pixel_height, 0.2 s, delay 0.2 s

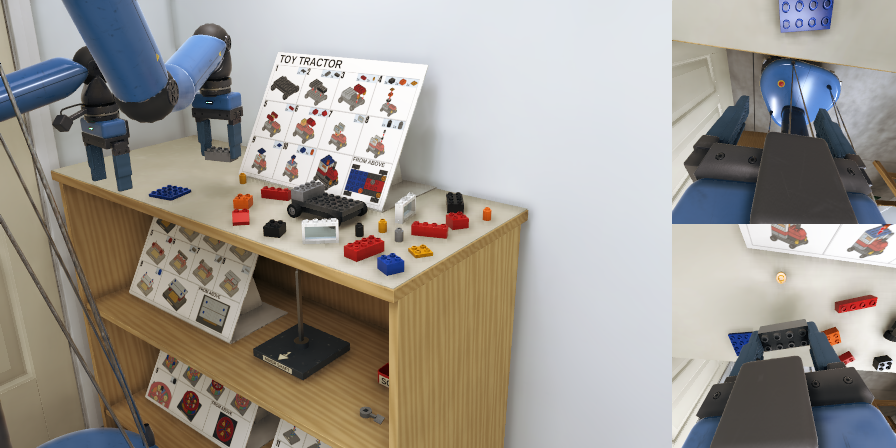R -255 367 1392, 0 100 0, 91 0 -41, 62. L -461 393 1291, 0 100 0, 71 0 -70, 94. Base. Camera 458, -1 36 93, 100 3 0

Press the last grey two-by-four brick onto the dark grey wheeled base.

R216145105500433500490 L110178066 B500500500
